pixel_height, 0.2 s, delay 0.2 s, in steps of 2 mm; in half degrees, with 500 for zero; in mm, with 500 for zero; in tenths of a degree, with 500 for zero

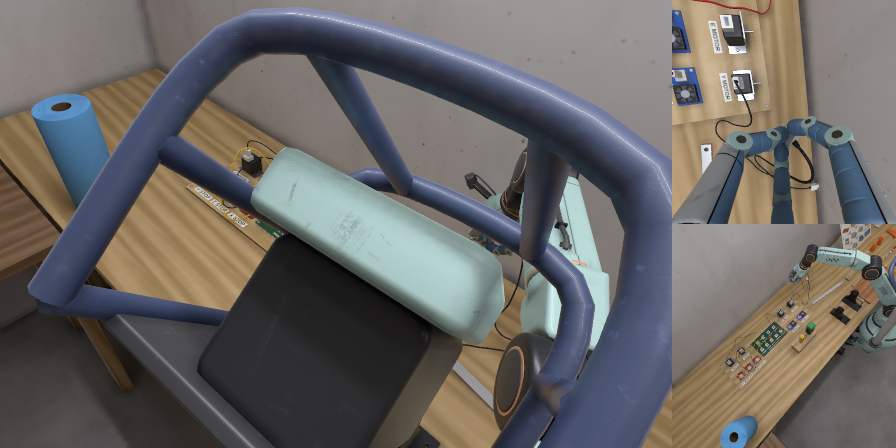R 325 629 634, -1 93 37, 98 -7 19, 5, tips 0 -2 143, 14 5 144, -15 4 145. Base. Camera 1679, 3 69 73, 100 -4 0

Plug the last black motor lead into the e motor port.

R441231516498476476495t500503498i477494486m524495485 B500500500
